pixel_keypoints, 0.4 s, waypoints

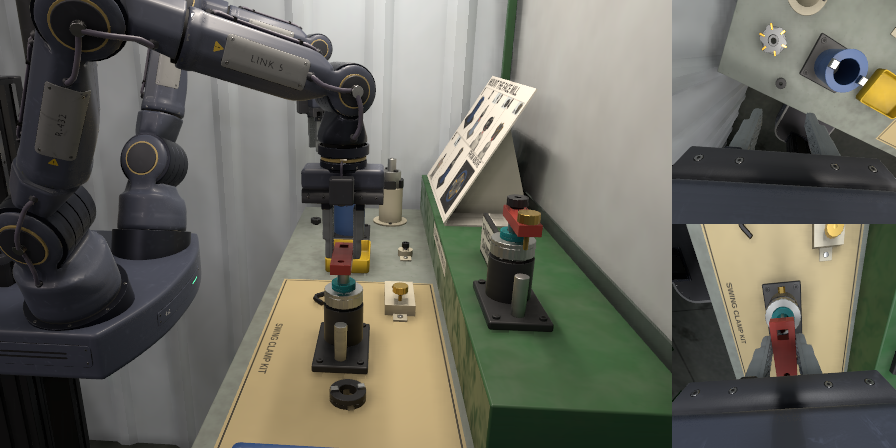R 11 36 788, 0 95 31, 100 2 -8, 28. L -48 -195 1348, 0 95 31, 30 29 -91, 53. Base. Camera 442, 0 -95 -31

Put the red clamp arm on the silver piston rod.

R506423504500544502513545505 L479306500 B500500500
